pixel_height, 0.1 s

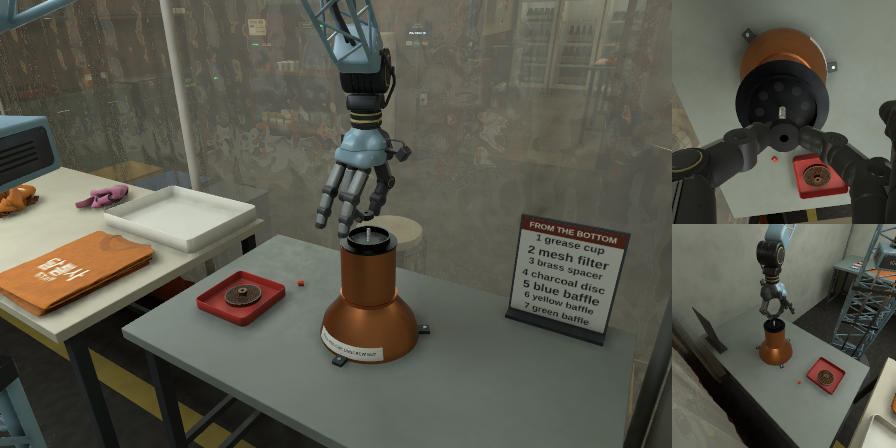R 50 385 901, 0 100 0, -73 0 -69, 23, tips 0 -24 174, 30 95 176, 0 22 177, -30 99 175. Camera 693, -1 42 91, 100 3 0

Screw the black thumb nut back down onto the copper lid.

R367214297500496499485t500531485i500500500m500453473r500500500
